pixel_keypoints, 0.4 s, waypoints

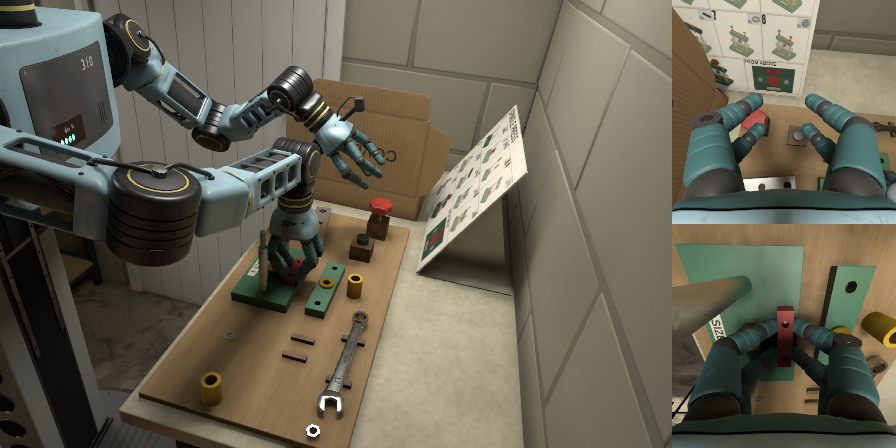R -79 83 892, -6 85 52, 97 18 -19, 10, tips 19 -11 130, 19 14 130, -19 14 130, -19 -12 130. L 70 -105 941, 71 67 25, -18 50 -85, 42, tips 19 29 131, 19 -29 131, -19 -29 131, -19 29 131. Base. Camera 1443, 7 -85 -52

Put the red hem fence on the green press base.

R458483501452563500463567502t500514494i500477489m500477488r500523488 L491356500532431497536410503t500500500i500501500m500501500r500501500 B500500500
